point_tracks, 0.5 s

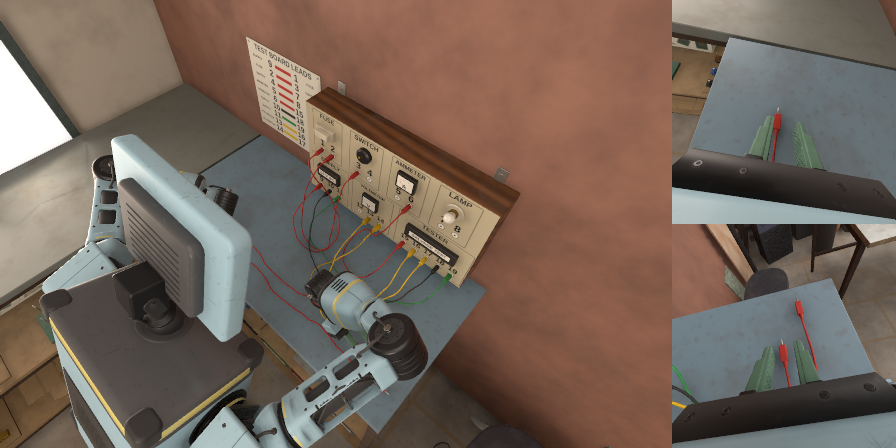R 73 330 1037, 52 80 29, -68 60 -42, 28. L -433 -65 1323, -46 -1 89, 75 -54 38, 28. Base. Camera 1099, 0 -59 -81
0: (338.7, 310.4, 1.002)
1: (366.7, 335.9, 1.047)
2: (355.5, 348.6, 1.027)
10: (218.6, 203.3, 1.216)
11: (218.3, 201.1, 1.332)
12: (206.5, 208.2, 1.314)
base: (0.000, 0.000, 0.000)

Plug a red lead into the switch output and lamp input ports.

0: (342.3, 308.6, 1.017)
1: (369.3, 335.1, 1.060)
2: (357.7, 347.0, 1.040)
10: (218.5, 204.1, 1.233)
11: (216.6, 202.1, 1.347)
12: (205.2, 209.4, 1.327)
